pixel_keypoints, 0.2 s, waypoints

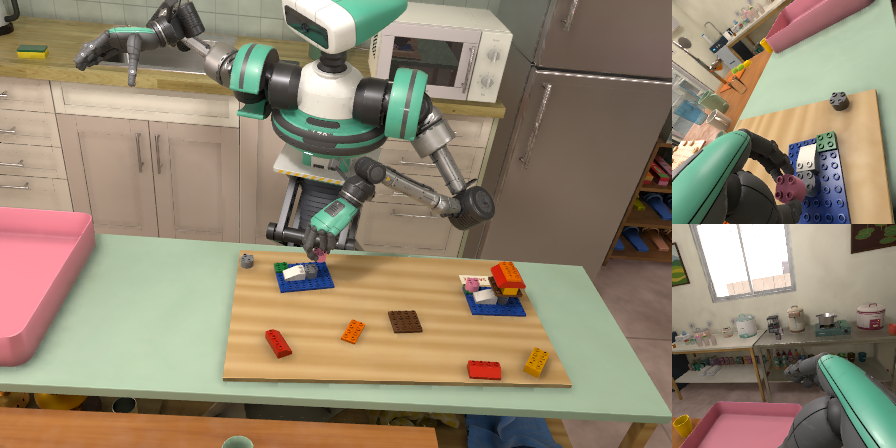R -492 -328 1229, -33 90 -27, -93 -36 -6, 96, tips 15 -12 123, 21 106 124, 4 106 125, -13 107 122, -28 104 102. L -36 64 1335, -12 85 51, 76 -25 60, 25, tips 15 -27 124, 24 -67 125, 6 -67 125, -10 -42 56, -22 -42 51. Base. Camera 1677, 10 -83 -55

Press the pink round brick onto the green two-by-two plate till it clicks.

R295203500296286500245255500 L465473501466536500456541506t502485496i499508498m500508497r500500500l500500500 B500500500
